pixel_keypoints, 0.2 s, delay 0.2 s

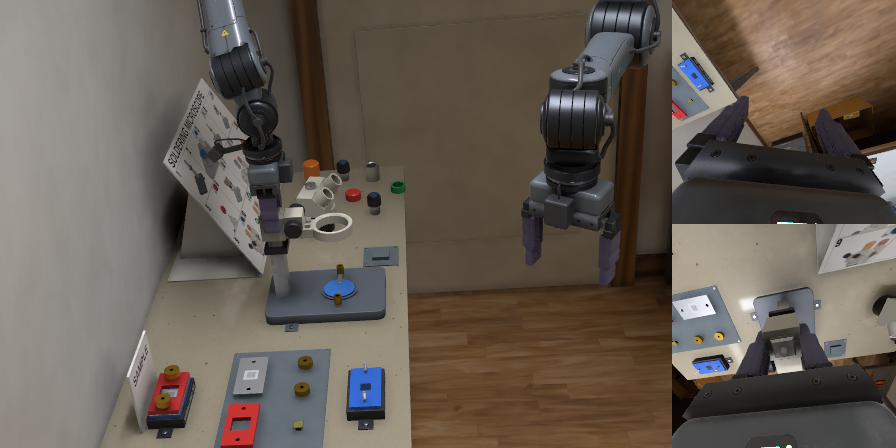R -113 -9 1749, 10 86 50, 5 -50 86, 42. L 309 52 1291, 10 86 49, 79 23 -56, 94. Base. Camera 1027, -10 -86 -49

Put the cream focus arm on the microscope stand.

R428409503436509505439487500 L733437500 B500500500
